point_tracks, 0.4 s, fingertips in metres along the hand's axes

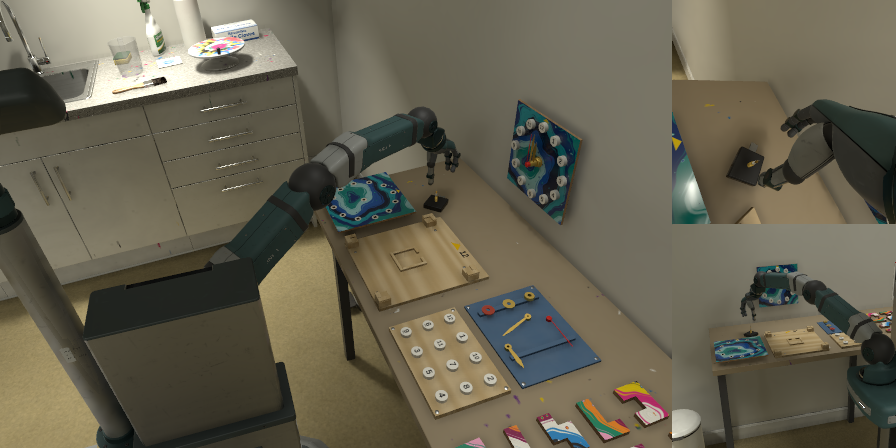R 293 -142 1416, 9 79 61, 70 -48 53, 72, tips 15 3 125, 21 91 126, 4 90 125. Base. Camera 872, -9 -79 -61
0: (441.3, 133.9, 1.343)
1: (429.6, 179.5, 1.392)
2: (449.2, 165.5, 1.440)
3 thumb: (0.015, 0.003, 0.125)
4 index: (0.021, 0.091, 0.126)
5 middle: (0.004, 0.090, 0.125)
base: (0.000, 0.000, 0.000)

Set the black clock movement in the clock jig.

0: (433.6, 146.7, 1.367)
1: (427.0, 192.6, 1.407)
2: (443.4, 177.2, 1.461)
3 thumb: (0.015, 0.002, 0.125)
5 middle: (0.004, 0.091, 0.125)
